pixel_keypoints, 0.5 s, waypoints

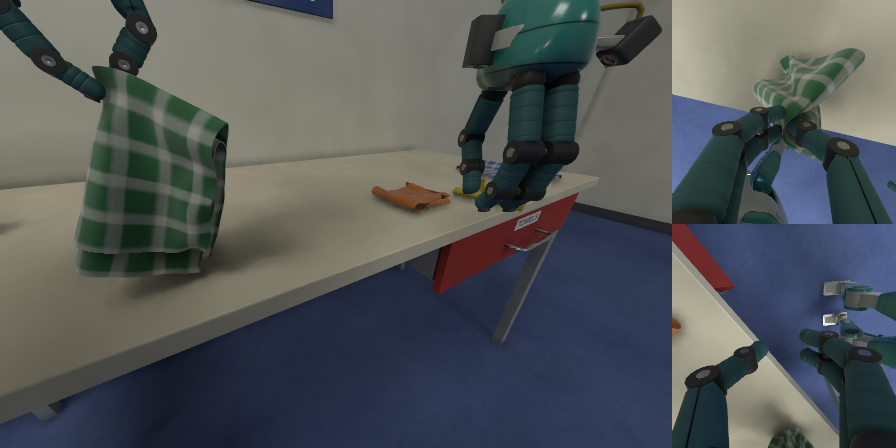R 151 -37 227, -1 90 44, -4 44 -90, 32, tips 0 -25 145, 12 24 146, -12 24 146. L -198 -121 187, -1 90 44, 75 -28 60, 0, tips 0 10 147, 12 -6 147, -12 -6 148. Base. Head 0 26. Camera 976, 0 -90 -44

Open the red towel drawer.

R694222501633433508665457491t500500500i500500500m500500500 L174069500t500484493i500510496m500511495 B504451521
